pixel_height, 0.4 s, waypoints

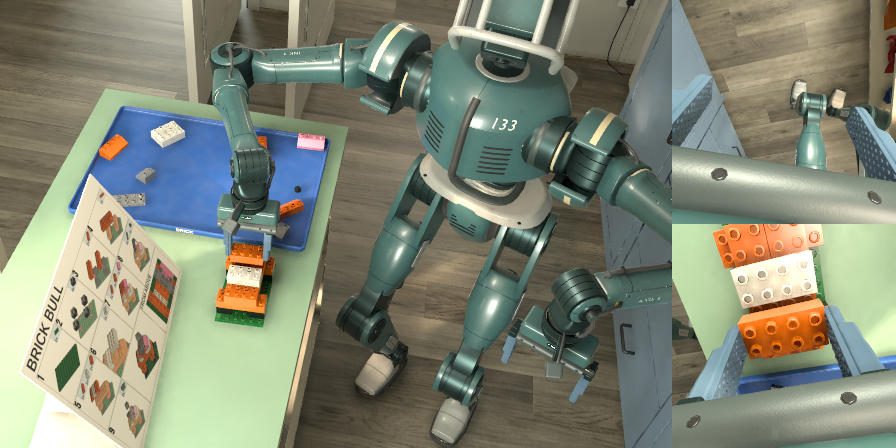R -80 1225 1041, -2 99 -10, -99 -1 11, 63. L 416 1114 718, 0 100 0, -83 0 56, 110. Base. Camera 1335, 6 74 68, 100 -8 0

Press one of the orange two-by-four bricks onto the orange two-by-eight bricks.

R247256093500500500490 L540373220 B500500500
